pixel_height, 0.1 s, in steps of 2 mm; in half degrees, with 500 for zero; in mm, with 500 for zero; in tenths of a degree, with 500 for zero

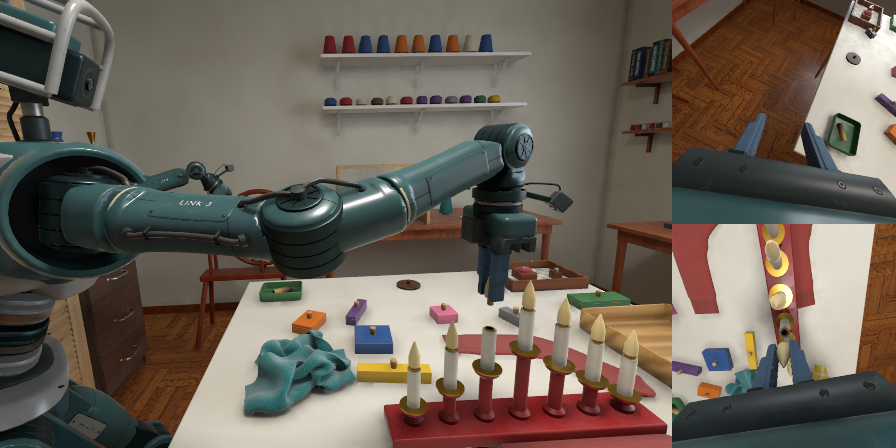R 227 207 493, -1 100 1, 15 1 -99, 17. L -343 194 1256, 66 71 24, 32 2 -95, 50. Base. Camera 1206, -1 20 98, 100 3 0

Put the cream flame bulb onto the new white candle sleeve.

R490302489499500499497 L242209506 B500500500
